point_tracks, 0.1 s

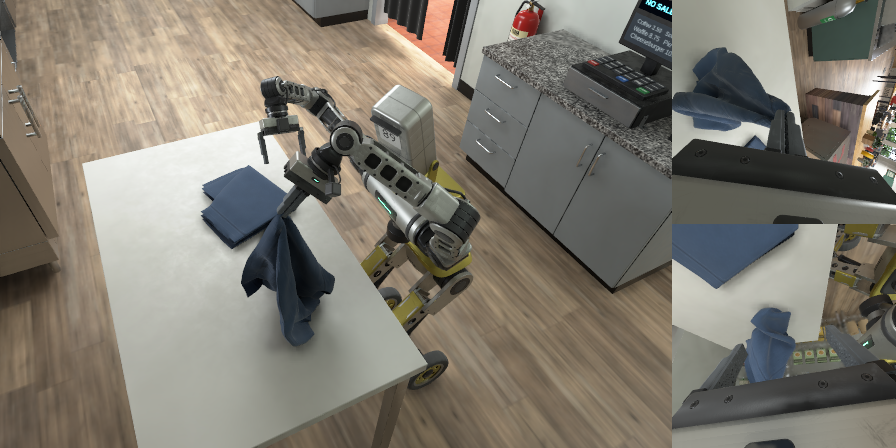R -156 -204 1438, 16 98 13, 90 -20 39, 110. L -112 -30 1011, -64 68 37, -77 -49 -42, 2. Base. Camera 1937, 3 -70 -72
0: (277.1, 116.8, 1.423)
1: (263.7, 159.4, 1.413)
2: (303.7, 153.3, 1.463)
10: (317.8, 168.8, 0.966)
11: (279.0, 206.3, 1.007)
12: (287.3, 211.4, 1.016)
base: (0.000, 0.000, 0.000)

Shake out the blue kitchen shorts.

0: (277.2, 116.8, 1.423)
1: (263.7, 159.4, 1.413)
2: (303.8, 153.4, 1.463)
10: (324.7, 159.9, 0.945)
11: (281.2, 195.5, 0.981)
12: (288.3, 200.6, 0.991)
